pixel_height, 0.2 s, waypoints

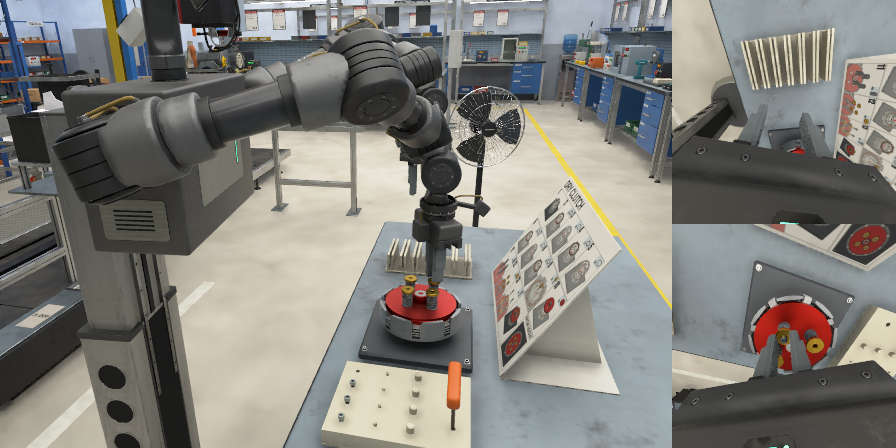R 184 441 870, 0 100 0, 28 0 -96, 17. L 202 353 1128, 0 100 0, 83 0 -56, 46. Base. Camera 575, -1 36 93, 100 2 0

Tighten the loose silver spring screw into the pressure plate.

R433272134500430500500 L423191222 B500500500
